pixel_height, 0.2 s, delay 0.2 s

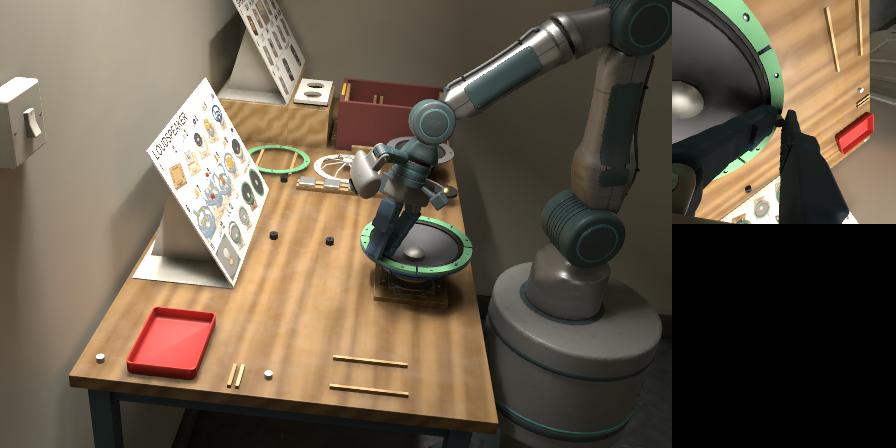R 124 650 1080, -30 92 -25, -71 -39 -58, 11. Base. Camera 762, 4 49 87, 100 -8 0

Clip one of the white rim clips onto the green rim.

R375254104500500500497
